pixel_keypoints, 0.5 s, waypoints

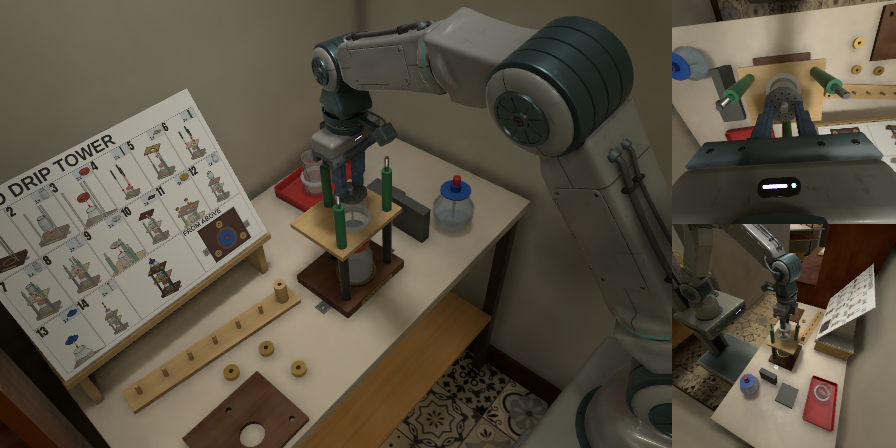R 23 -67 912, 6 72 70, -69 53 -49, 30. Camera 844, -7 -71 -70

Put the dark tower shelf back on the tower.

R509305421524395429501416429
